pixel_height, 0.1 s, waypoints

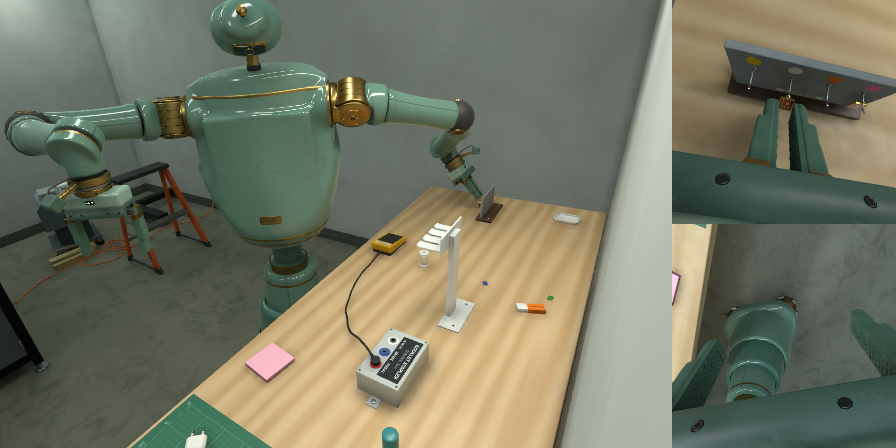R -468 356 683, 0 100 0, -100 0 2, 110. L 454 582 1306, 53 76 -37, -57 0 -82, 11. Base. Camera 639, -4 45 89, 100 9 0

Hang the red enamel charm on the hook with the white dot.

R115246283 L477194056500500500496 B500500500
